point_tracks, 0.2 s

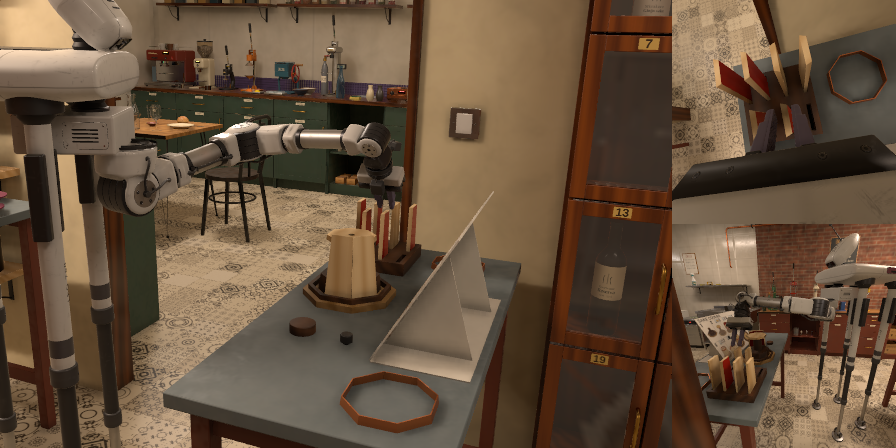R 132 -55 1687, 18 65 74, 93 13 -34, 22. Base. Camera 587, 3 -96 -27
0: (379.0, 169.8, 1.598)
1: (377.4, 201.2, 1.694)
2: (392.6, 203.0, 1.680)
base: (0.000, 0.000, 0.000)

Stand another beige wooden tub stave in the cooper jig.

0: (378.7, 173.5, 1.601)
1: (377.4, 204.7, 1.696)
2: (392.5, 206.6, 1.682)
